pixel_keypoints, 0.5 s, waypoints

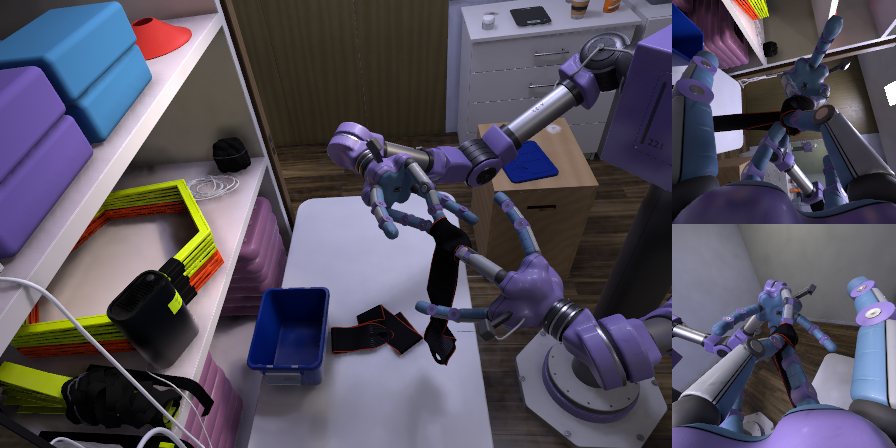R 179 1 811, 55 63 -55, -35 77 53, 0, tips 0 -11 182, 116 0 177, 0 7 182, -116 0 177. L 223 52 792, -57 -45 69, -59 -36 -72, 2, tips 0 12 176, 118 0 176, 0 -9 174, -117 0 177. Camera 1140, -15 -71 -69

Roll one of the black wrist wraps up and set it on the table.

R556442500t500515492i500500500m500482491r500500500 L681599500621539497628546503t500503502i509500495m500496503r489500494
